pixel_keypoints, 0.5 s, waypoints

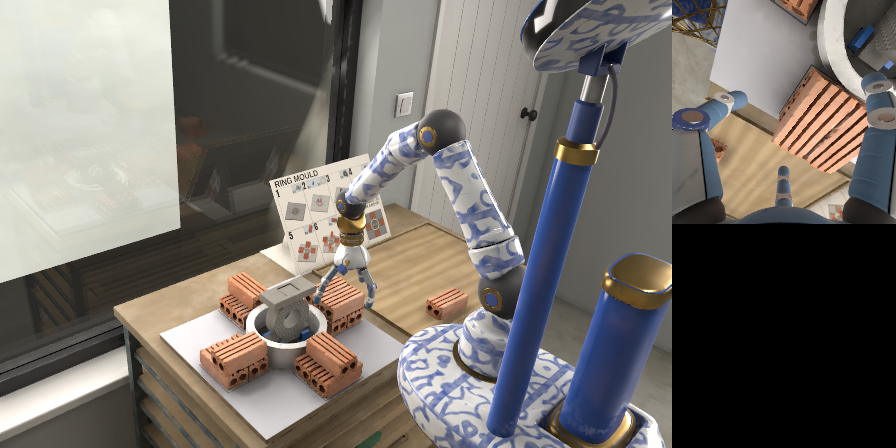R 43 183 1529, 3 93 36, -69 -24 68, 142, tips 0 -54 147, 81 47 141, -82 47 141. Base. Camera 984, 7 -88 -46

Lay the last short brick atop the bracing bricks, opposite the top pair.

R555523522581600516534577519t500500500i500500500m500500500
